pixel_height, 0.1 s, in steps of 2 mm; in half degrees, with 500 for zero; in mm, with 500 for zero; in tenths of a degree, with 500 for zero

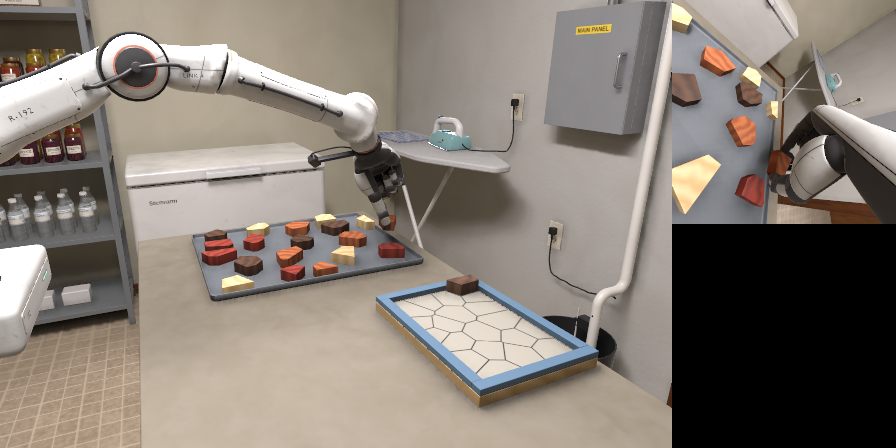R 111 354 1113, 34 94 -1, 4 0 100, 24, tips 21 34 177, 21 97 178, 9 63 90, -15 60 81, -31 59 73. Base. Camera 1283, -1 32 95, 100 2 0

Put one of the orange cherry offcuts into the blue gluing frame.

R393218466499519500485t501507499i501493499m500500500r500500500l501500500 B500500500
